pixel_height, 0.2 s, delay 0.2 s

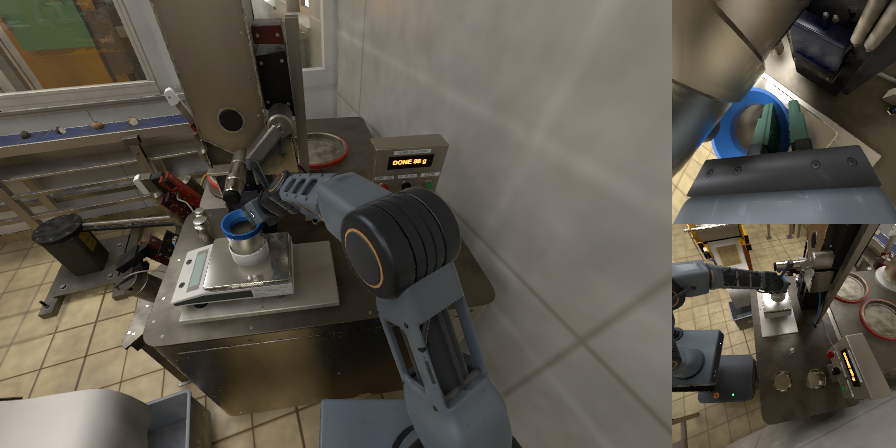R -215 479 542, -63 66 40, 59 7 80, 15. Base. Camera 701, 0 69 72, 100 0 0

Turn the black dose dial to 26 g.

R253212222500500500519 B500500500
